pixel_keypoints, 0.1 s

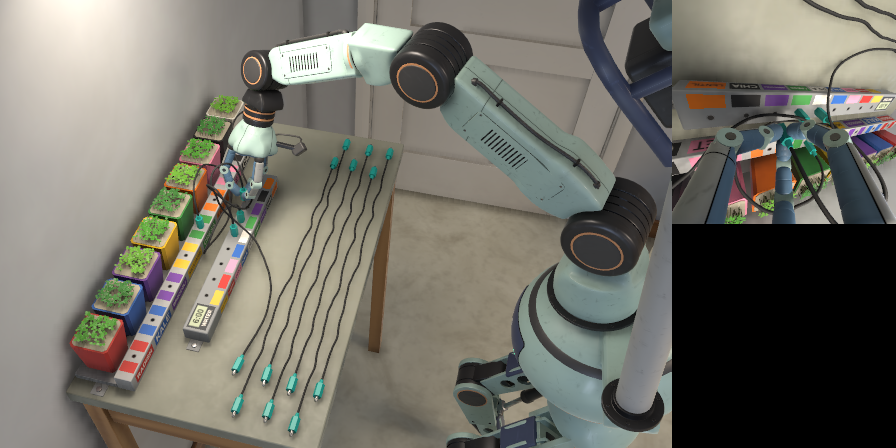R -183 -65 1386, -23 87 44, -52 27 -81, 7, tips 0 -10 143, 10 6 144, -11 6 144. Base. Camera 1909, 0 -67 -74

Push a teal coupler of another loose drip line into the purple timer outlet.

R420375505418452514401462498t500526481i463481464m537482465 B500500500
